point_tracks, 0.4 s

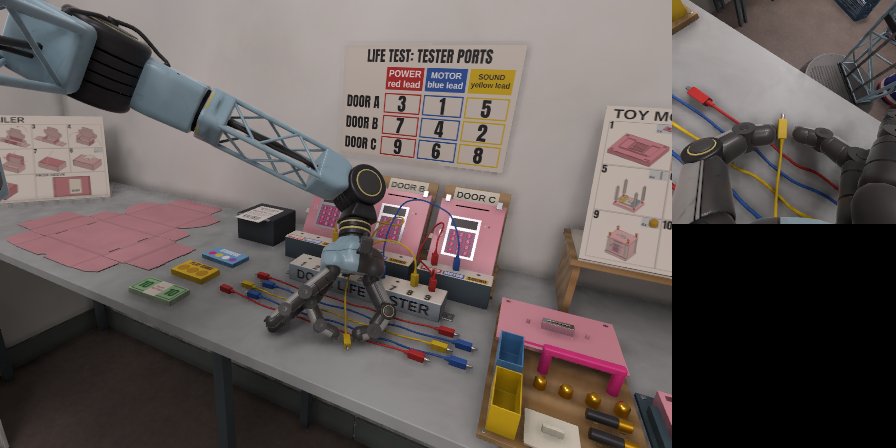R 16 191 631, -10 92 -37, -98 -15 -11, 19, tips 0 -22 157, 30 124 157, 0 21 160, -30 122 160. Base. Camera 402, 5 -94 -34
0: (350.6, 267.7, 0.676)
1: (356.1, 338.5, 0.633)
2: (333.0, 335.8, 0.629)
3: (0.000, -0.022, 0.157)
4: (0.030, 0.124, 0.157)
5: (0.000, 0.021, 0.160)
6: (-0.030, 0.122, 0.160)
base: (0.000, 0.000, 0.000)

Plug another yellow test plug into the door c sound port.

0: (350.9, 268.6, 0.677)
1: (353.4, 338.9, 0.632)
2: (336.7, 336.9, 0.629)
3: (0.000, -0.017, 0.158)
5: (0.000, 0.014, 0.160)
6: (-0.030, 0.125, 0.157)
